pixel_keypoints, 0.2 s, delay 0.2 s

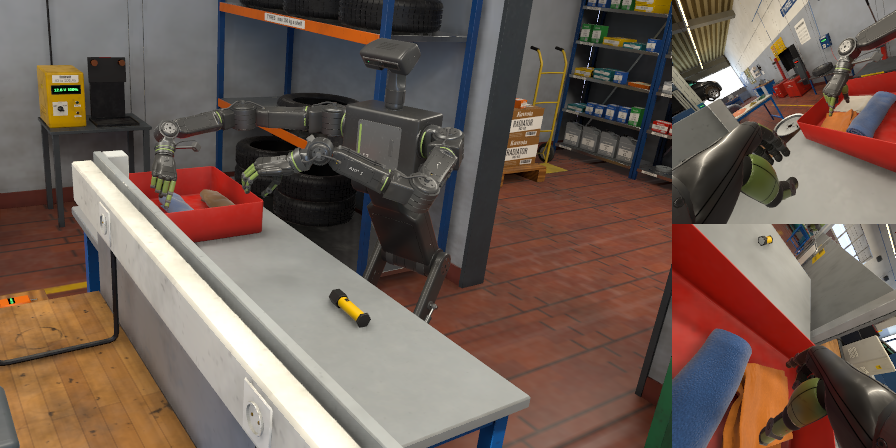R -546 -78 2107, -26 93 25, 39 34 -86, 66, tips 15 -8 124, 15 101 125, 6 44 75, -10 40 66, -21 39 60. L -222 -98 1865, -45 75 48, 89 39 23, 32, tips 15 -24 124, 21 -70 125, 4 -70 125, -13 -71 121, -27 -73 109. Base. Camera 1670, 8 -93 -36

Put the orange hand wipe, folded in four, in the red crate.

R335409503328458503328468504t500504500i500494500m501500500r500501500l500500500 L438396500428451499413442500t500500500i500500500m500500500r500500500l500500500 B500500500
